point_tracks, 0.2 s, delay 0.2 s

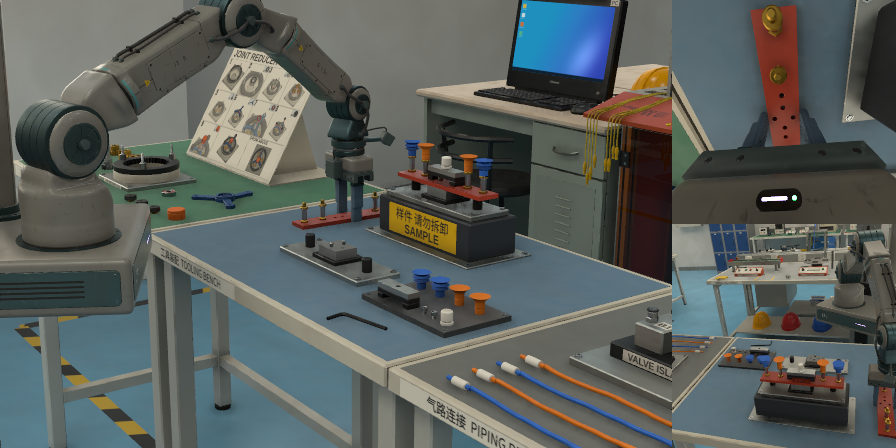R 27 -23 2256, 1 97 26, 52 22 -83, 44. Base. Camera 591, 0 -96 -27
0: (347.7, 153.1, 2.225)
1: (339.9, 208.3, 2.283)
2: (356.7, 214.9, 2.230)
base: (0.000, 0.000, 0.000)

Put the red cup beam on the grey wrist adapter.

0: (347.5, 148.9, 2.222)
1: (341.0, 204.8, 2.275)
2: (355.1, 210.3, 2.231)
